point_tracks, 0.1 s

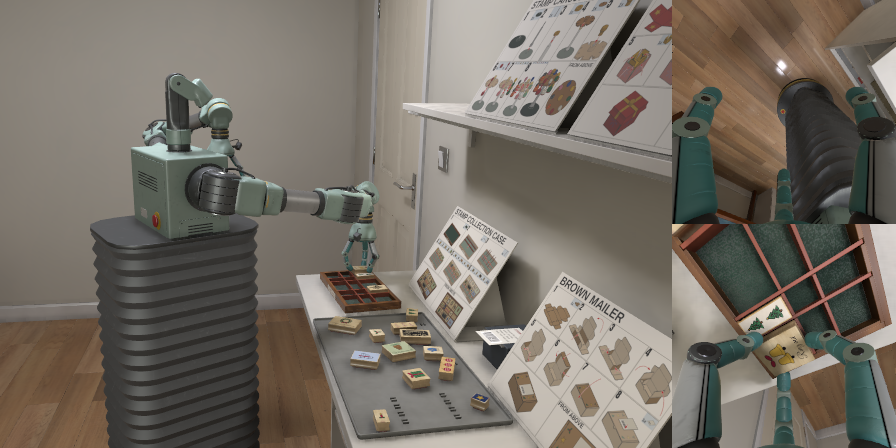R 83 141 2017, -5 99 16, -71 -14 69, 56, tips 0 -36 146, 31 18 146, -32 18 147. L -397 -148 2114, -1 97 25, 100 3 -7, 142, tips 0 82 147, 71 -41 147, -71 -41 147. Base. Camera 1507, 2 -97 -25
0: (362.0, 229.9, 1.998)
1: (368.7, 267.8, 1.991)
2: (351.7, 263.4, 2.043)
3: (0.000, -0.036, 0.146)
4: (0.031, 0.018, 0.146)
5: (-0.032, 0.018, 0.147)
10: (219.5, 145.8, 2.085)
11: (243.7, 181.1, 2.108)
12: (197.7, 179.8, 2.120)
13: (0.000, 0.082, 0.147)
14: (0.071, -0.041, 0.147)
15: (-0.071, -0.041, 0.147)
base: (0.000, 0.000, 0.000)

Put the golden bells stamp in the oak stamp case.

0: (362.1, 230.0, 1.999)
1: (367.0, 267.4, 1.997)
2: (353.5, 263.9, 2.039)
3: (0.000, -0.030, 0.145)
4: (0.027, 0.016, 0.145)
5: (-0.026, 0.012, 0.145)
